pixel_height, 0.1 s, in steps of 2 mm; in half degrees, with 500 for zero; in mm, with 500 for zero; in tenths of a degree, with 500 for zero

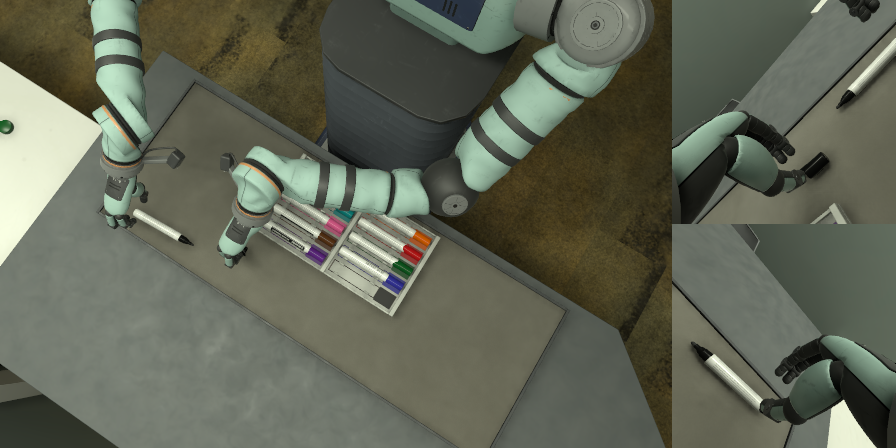R -354 994 220, 0 100 0, -49 0 -87, 30, tips 13 18 104, 18 60 105, 4 61 106. L -172 1012 160, 0 100 0, 52 0 85, 19, tips 13 -23 105, 18 -55 106, 4 -55 106. Base. Camera 1893, 0 98 19, 100 0 0

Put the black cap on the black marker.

R135208450500500500499t500500500 L235243434500500500508t499504500i500496500m500495500 B500500500
